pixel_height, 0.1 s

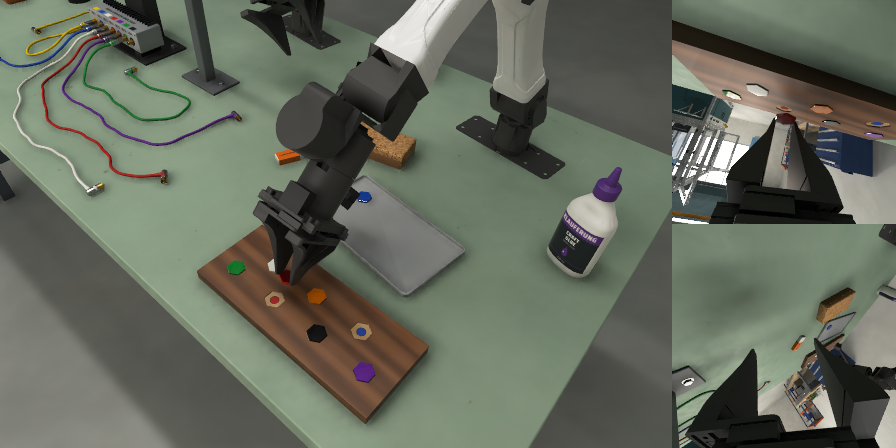R -57 445 911, 20 76 -62, 81 -48 -33, 75. L -52 496 390, -50 70 -51, 77 8 -63, 22. Camera 545, 1 72 69, 100 -2 0

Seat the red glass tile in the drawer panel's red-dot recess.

R302043099 L273281044498506501496
